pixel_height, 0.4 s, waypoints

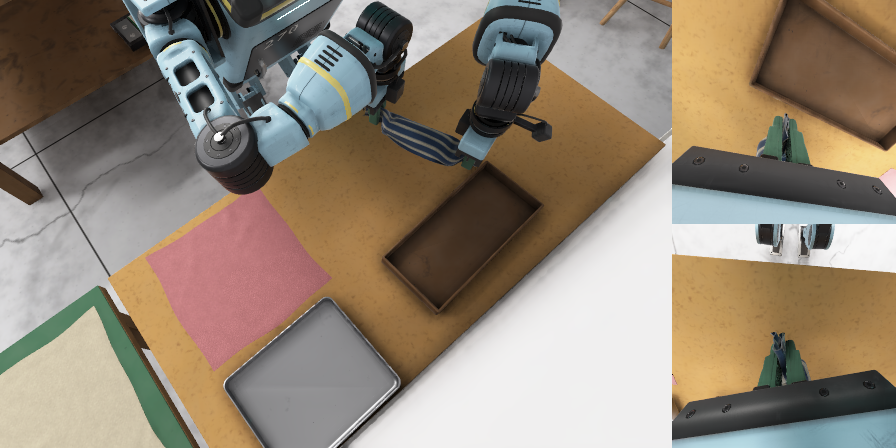R 54 692 540, -1 100 -1, 55 1 83, 8. L 231 695 429, 0 100 1, -55 1 -83, 7. Base. Camera 796, -4 92 39, 100 4 0

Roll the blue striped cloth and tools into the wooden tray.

R374137108500466500497 L481159105500467500497 B500500500
